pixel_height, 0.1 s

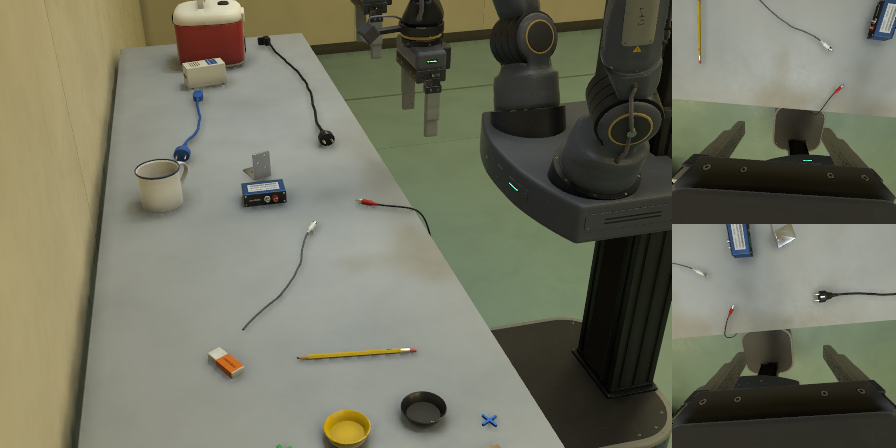R 53 454 1514, 0 100 0, -21 0 98, 110. L 121 468 1160, 0 100 0, -21 0 98, 110. Camera 723, -1 50 87, 100 3 0

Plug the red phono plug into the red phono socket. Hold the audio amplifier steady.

R368042270 L418113256500500500460
